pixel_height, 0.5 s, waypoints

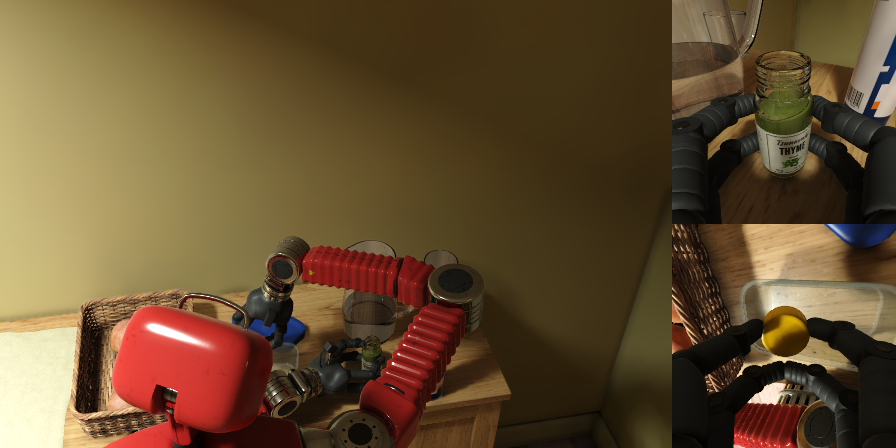R -169 1225 1156, -34 94 -3, 94 34 1, 30, tips 19 -21 146, 18 24 146, -18 5 140, -18 -5 140. L 77 1287 1167, 80 20 56, 57 0 -82, 33, tips 18 24 145, 18 -25 146, -18 -25 146, -18 26 146. Camera 1333, 0 62 79, 100 0 0

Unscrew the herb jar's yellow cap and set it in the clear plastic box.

R252347092500500500485t500537480i500449467m500472479r500528479 L370359045500500500486t500491497i500514495m500514495r500486494
